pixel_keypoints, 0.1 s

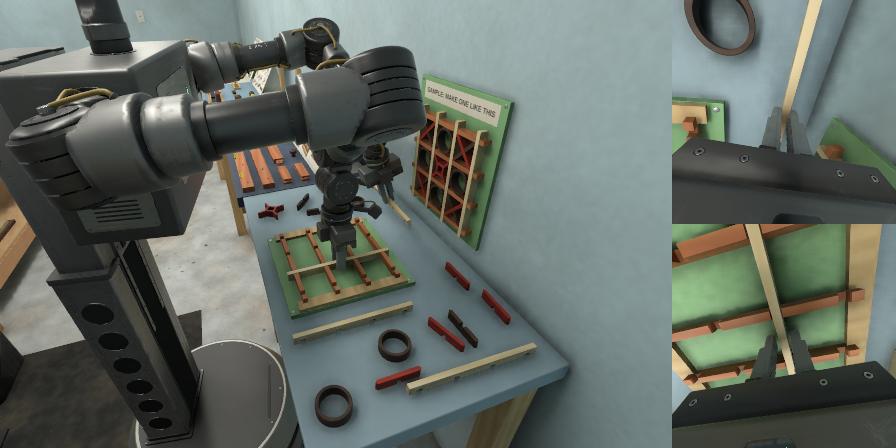R 7 88 829, 3 83 55, 33 51 -79, 20. L 152 -77 1018, 31 74 60, 90 -43 7, 9. Base. Camera 563, -3 -83 -55

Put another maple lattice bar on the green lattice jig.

R500488495499544496505560496 L536406488548457487541461490 B500500500
